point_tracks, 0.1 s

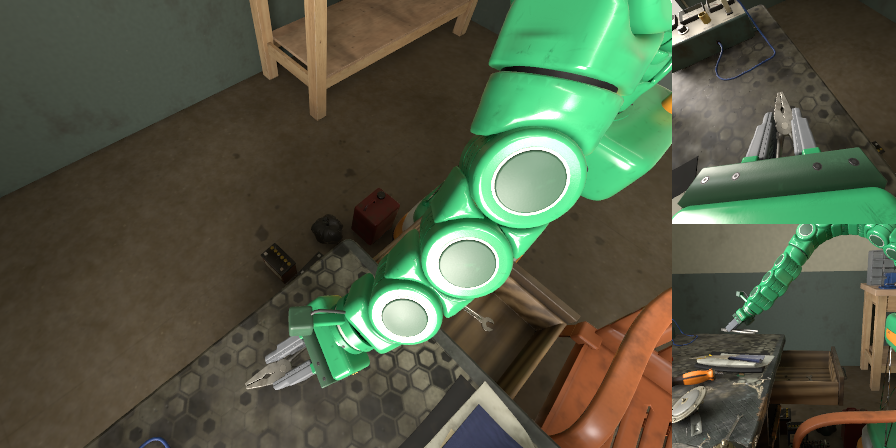R -75 200 429, -72 58 40, -41 -80 43, 25. Camera 1293, 3 -48 -88
0: (343.8, 328.8, 0.381)
1: (286.5, 383.3, 0.419)
2: (275.9, 351.0, 0.439)

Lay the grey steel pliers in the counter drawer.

0: (354.1, 323.6, 0.382)
1: (293.3, 366.4, 0.430)
2: (289.0, 352.0, 0.439)
